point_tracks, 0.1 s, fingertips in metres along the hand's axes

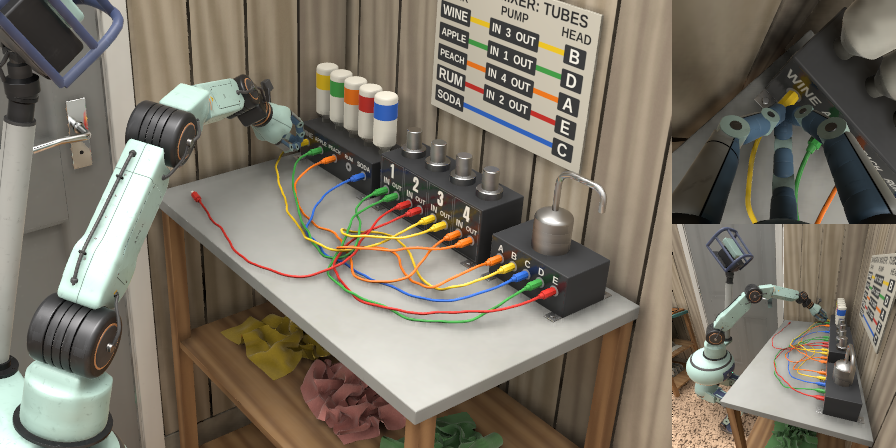R -93 -193 2262, 45 28 85, 82 25 -52, 0, tips 0 -6 148, 4 5 148, -8 4 150. Base. Camera 975, 1 -88 -48
0: (267.7, 119.1, 2.160)
1: (290.7, 137.6, 2.267)
2: (297.7, 139.5, 2.257)
3 thumb: (0.000, -0.006, 0.148)
4 index: (0.004, 0.005, 0.148)
5 middle: (-0.008, 0.004, 0.150)
base: (0.000, 0.000, 0.000)

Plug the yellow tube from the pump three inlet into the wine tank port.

0: (266.6, 118.8, 2.159)
1: (289.8, 137.3, 2.266)
2: (296.8, 139.1, 2.256)
3 thumb: (0.000, -0.012, 0.146)
4 index: (0.009, 0.005, 0.145)
5 middle: (-0.008, 0.005, 0.146)
